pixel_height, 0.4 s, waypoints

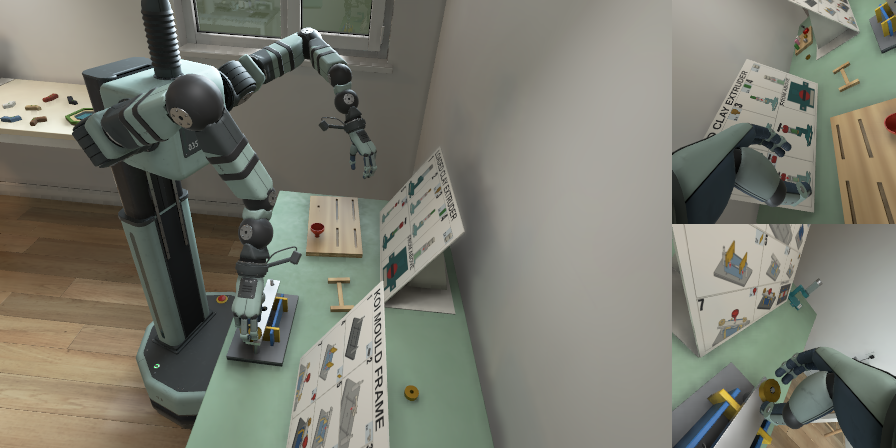R -131 695 554, 0 100 1, -11 1 -99, 34, tips 12 16 104, 20 63 105, 5 63 105, -8 33 55. L 106 594 1061, 0 100 0, -64 0 77, 45, tips 13 -10 104, 20 -67 105, 5 -69 105, -8 -34 55. Base. Camera 792, 3 60 80, 100 -6 0

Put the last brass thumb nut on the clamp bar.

R245303162500464499501t499500500i500500500m500500500r500500500 L365193131499525499497t500499500i500501500m500502500r500499500 B500500500
